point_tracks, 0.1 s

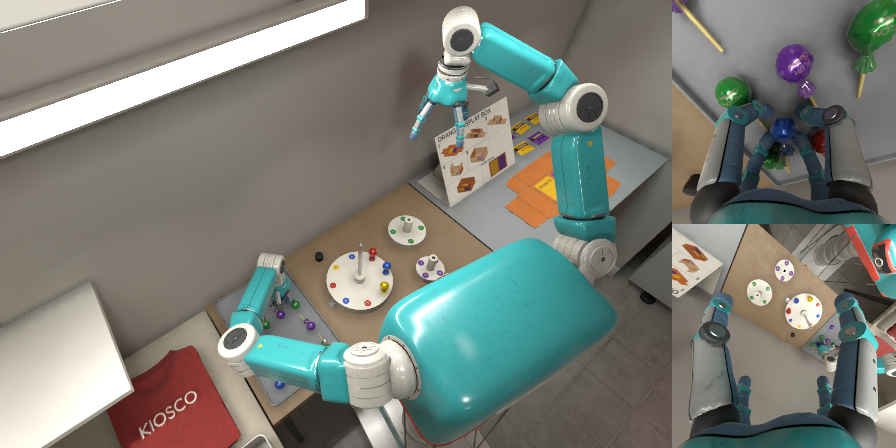R 243 -230 866, 3 62 78, -89 37 -26, 126, tips 0 -73 123, 72 0 123, 0 72 123, -72 0 123. L -188 249 1264, 2 60 80, -55 68 -49, 35, tips 0 24 124, 24 0 124, 0 -24 124, -24 0 124. Base. Camera 1163, -3 -62 -79
0: (449.6, 76.7, 0.772)
1: (463.9, 115.1, 0.884)
2: (412.7, 134.2, 0.847)
3: (0.000, -0.073, 0.123)
4: (0.072, 0.000, 0.123)
5: (0.000, 0.072, 0.123)
6: (-0.072, 0.000, 0.123)
10: (274.8, 279.3, 1.168)
11: (274.9, 302.3, 1.251)
12: (284.9, 289.8, 1.278)
13: (0.000, 0.024, 0.124)
14: (0.024, 0.000, 0.124)
15: (0.000, -0.024, 0.124)
16: (-0.024, 0.000, 0.124)
base: (0.000, 0.000, 0.000)

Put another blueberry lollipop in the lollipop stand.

0: (449.6, 76.7, 0.772)
1: (463.9, 115.1, 0.884)
2: (412.8, 134.3, 0.847)
10: (275.0, 279.0, 1.170)
11: (276.1, 303.0, 1.250)
12: (284.9, 289.9, 1.279)
13: (0.000, 0.024, 0.123)
14: (0.025, 0.000, 0.124)
15: (0.000, -0.024, 0.123)
16: (-0.024, 0.000, 0.123)
